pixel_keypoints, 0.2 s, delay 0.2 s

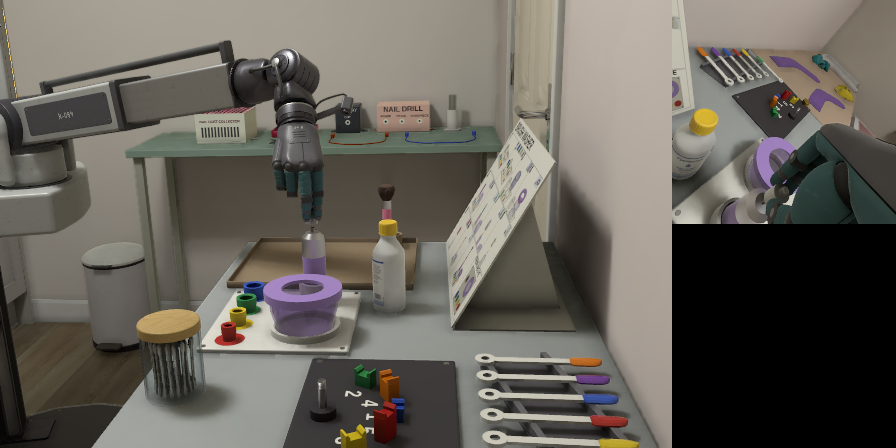R -38 -22 1183, 4 96 28, 8 27 -96, 11, tips 15 35 121, 23 60 122, 6 61 123, -8 28 65, -17 31 57. Base. Camera 466, -4 -96 -28

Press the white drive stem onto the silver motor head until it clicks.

R472370507475482499476487508t501518493i499492498m500489495r500501498l500500501 B500500500
